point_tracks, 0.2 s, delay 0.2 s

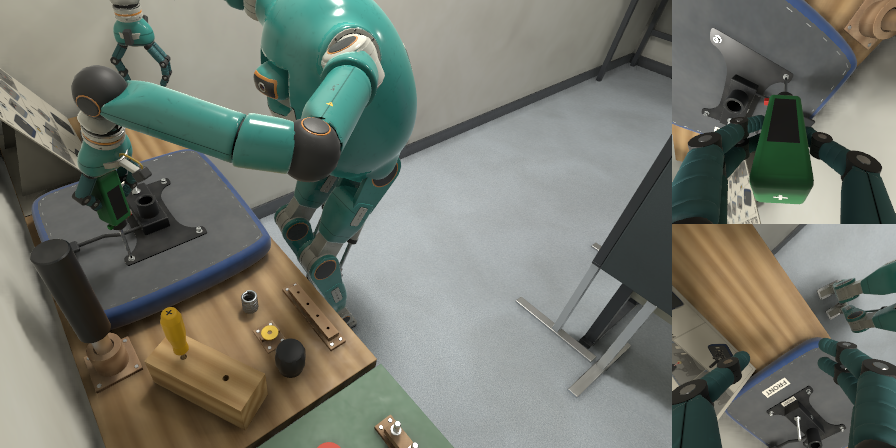R -480 -366 1149, -4 73 69, 100 2 4, 75, tips 0 -47 145, 12 46 147, -12 46 146. L -406 -51 812, -34 56 76, -46 60 -65, 35, tips 0 26 145, 12 -26 146, -12 -27 146. Base. Camera 1523, 4 -73 -68
0: (131.8, 28.9, 1.067)
1: (125.2, 76.8, 1.147)
2: (163.6, 78.0, 1.151)
3: (0.000, -0.047, 0.145)
4: (0.012, 0.046, 0.147)
5: (-0.012, 0.046, 0.146)
10: (103.9, 147.9, 0.722)
11: (94.4, 203.1, 0.794)
12: (118.9, 185.7, 0.830)
13: (0.000, 0.026, 0.145)
14: (0.012, -0.026, 0.146)
15: (-0.012, -0.027, 0.146)
base: (0.000, 0.000, 0.000)

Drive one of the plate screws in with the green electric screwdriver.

0: (131.7, 29.0, 1.067)
1: (125.1, 76.9, 1.147)
2: (163.6, 78.1, 1.151)
3: (0.000, -0.047, 0.146)
10: (104.2, 149.7, 0.724)
11: (98.6, 202.2, 0.801)
12: (116.6, 189.3, 0.828)
13: (0.000, -0.005, 0.132)
14: (0.012, 0.001, 0.136)
15: (-0.012, 0.001, 0.136)
